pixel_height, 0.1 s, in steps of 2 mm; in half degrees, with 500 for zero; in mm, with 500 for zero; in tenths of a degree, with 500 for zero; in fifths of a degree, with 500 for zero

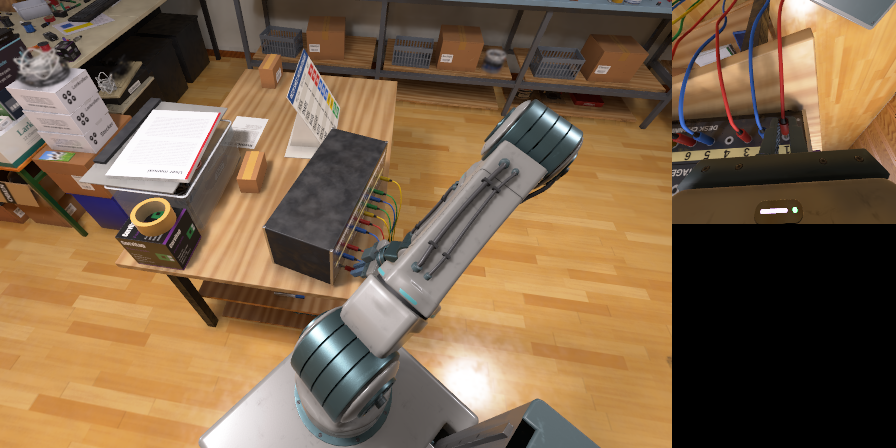R 58 806 470, -55 80 23, -38 0 -92, 13. Base. Head -44 52. Camera 1614, 0 79 62, 100 0 0

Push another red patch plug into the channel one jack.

R352268404500500501487 B500500499
